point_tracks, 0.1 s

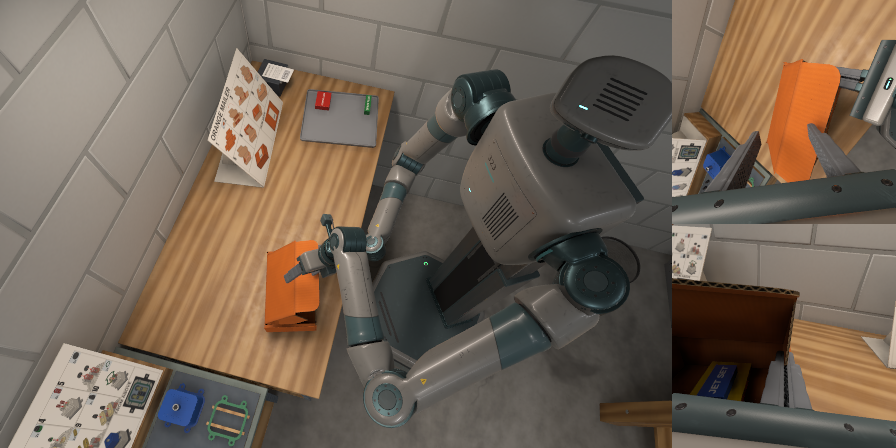R -134 96 1303, -97 9 23, 3 -88 47, 2. L -98 141 1125, -49 39 78, 80 -17 58, 75. Base. Camera 1329, 4 -43 -90
0: (329.6, 249.6, 1.275)
1: (293.7, 255.5, 1.298)
2: (294.3, 249.2, 1.308)
10: (319.7, 259.9, 1.031)
11: (314.3, 269.3, 1.152)
12: (285.7, 277.4, 1.098)
base: (0.000, 0.000, 0.000)

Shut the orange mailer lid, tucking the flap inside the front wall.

0: (329.3, 249.6, 1.274)
1: (293.6, 255.7, 1.297)
2: (294.2, 249.1, 1.308)
10: (318.4, 267.7, 1.066)
11: (312.7, 275.9, 1.188)
12: (285.1, 284.1, 1.132)
